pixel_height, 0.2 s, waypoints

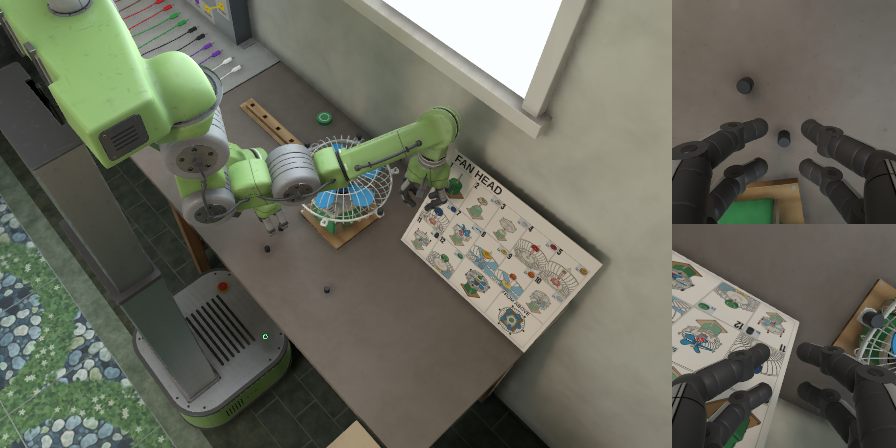R 206 1131 788, 0 100 1, -95 0 30, 20, tips 19 -18 146, 18 18 147, -18 19 147, -18 -18 147. L -168 1288 826, 9 99 6, -52 0 86, 26, tips 19 21 146, 18 -21 147, -18 -21 146, -18 21 147. Base. Camera 1350, 0 84 54, 100 0 0

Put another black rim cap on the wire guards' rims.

R421198219500500500501t500501500i500500500m500499499r500500499 L272224039499500501501t500500500i500500500m500499501r500501500 B500500500
